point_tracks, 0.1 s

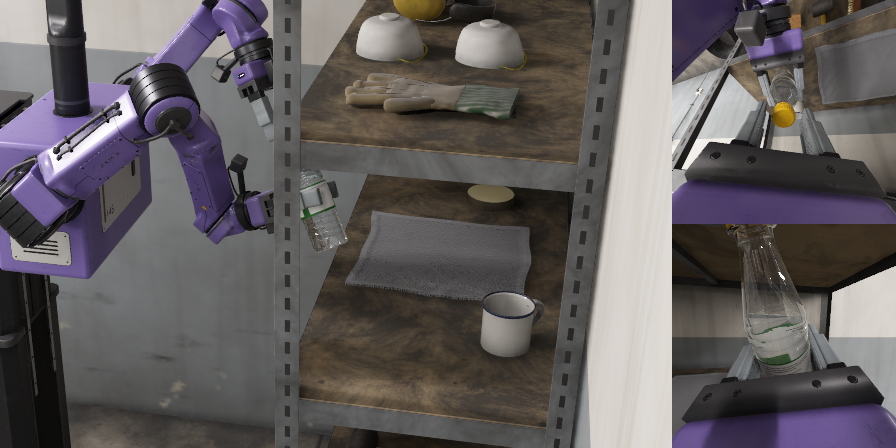R -24 -51 1901, 89 -19 -42, -38 20 -90, 59. L -86 -161 1903, 36 93 6, 67 -30 68, 48. Camera 979, 2 -90 -43
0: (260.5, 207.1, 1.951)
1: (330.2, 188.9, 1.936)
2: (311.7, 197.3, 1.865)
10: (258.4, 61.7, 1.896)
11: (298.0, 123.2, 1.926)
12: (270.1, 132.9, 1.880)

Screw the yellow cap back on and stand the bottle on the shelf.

0: (260.2, 206.6, 1.951)
1: (329.3, 188.5, 1.934)
2: (311.9, 196.3, 1.867)
10: (258.6, 64.0, 1.896)
11: (298.0, 125.5, 1.926)
12: (270.7, 135.2, 1.880)
